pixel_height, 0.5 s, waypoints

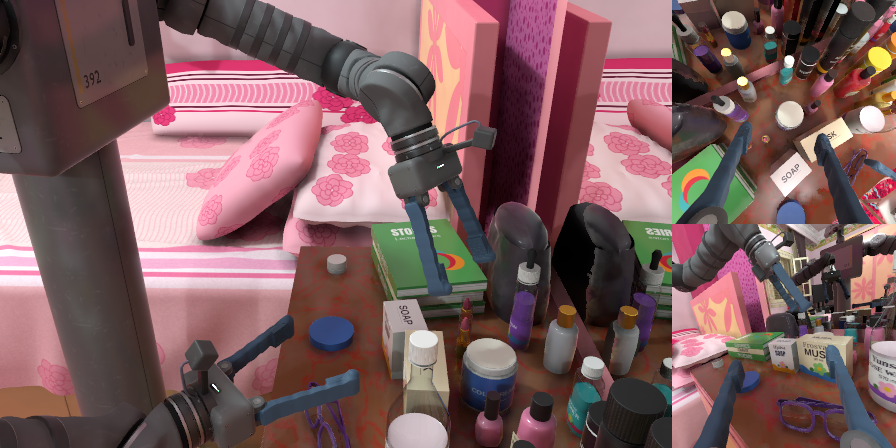R -33 498 597, 79 0 61, 61 -1 -79, 124. L 162 424 680, 35 88 -33, -67 -2 -75, 97. Camera 598, -1 46 89, 100 1 0

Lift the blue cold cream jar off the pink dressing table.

R315353100500500500500 L486331096506494504497
